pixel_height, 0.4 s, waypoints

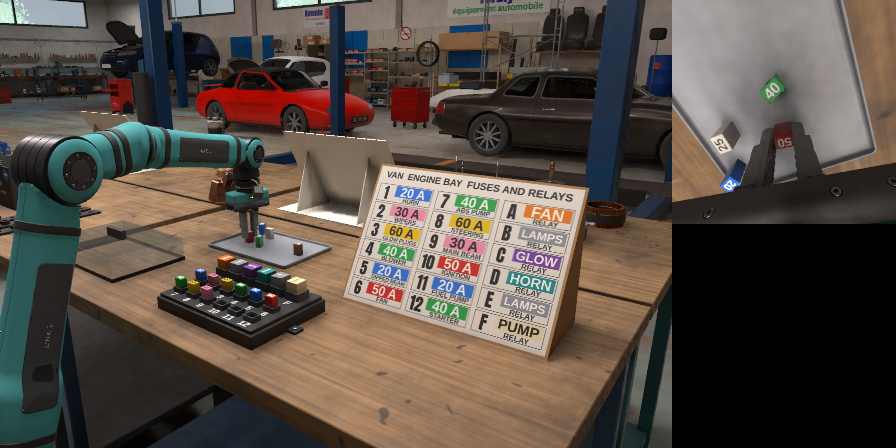R -243 451 1448, 0 100 1, -74 0 -67, 19. Base. Camera 483, 0 28 96, 100 1 0

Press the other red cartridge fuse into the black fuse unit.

R248228044499501500481 B500500500
